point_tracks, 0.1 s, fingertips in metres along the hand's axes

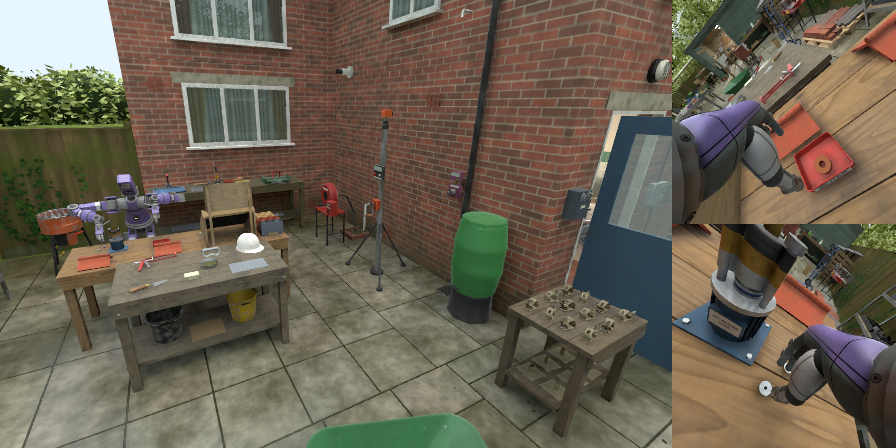R -2273 163 3192, -1 94 33, 41 31 -86, 33, tips 15 23 124, 24 70 125, 6 71 125, -10 40 66. L -1790 -37 3271, 8 93 35, -43 -28 86, 49, tips 15 -3 124, 15 -90 125, 6 -44 74, -10 -40 66. Base. Camera 2097, 1 -94 -34
0: (99.1, 228.1, 3.151)
1: (102.5, 238.7, 3.214)
2: (101.4, 240.6, 3.169)
3 thumb: (0.015, 0.023, 0.124)
4 index: (0.024, 0.070, 0.125)
5 middle: (0.006, 0.071, 0.125)
6 ring: (-0.010, 0.040, 0.066)
10: (152.5, 207.9, 3.229)
11: (156.0, 218.3, 3.300)
12: (155.7, 220.2, 3.241)
13 thumb: (0.015, -0.003, 0.124)
14 index: (0.015, -0.090, 0.125)
15 middle: (0.006, -0.044, 0.074)
16 ring: (-0.010, -0.040, 0.066)
base: (0.000, 0.000, 0.000)

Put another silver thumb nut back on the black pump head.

0: (99.3, 229.5, 3.159)
1: (102.6, 240.1, 3.221)
2: (101.8, 241.9, 3.177)
4 index: (0.025, 0.070, 0.125)
5 middle: (0.006, 0.070, 0.126)
6 ring: (-0.010, 0.040, 0.065)
14 index: (0.015, -0.091, 0.125)
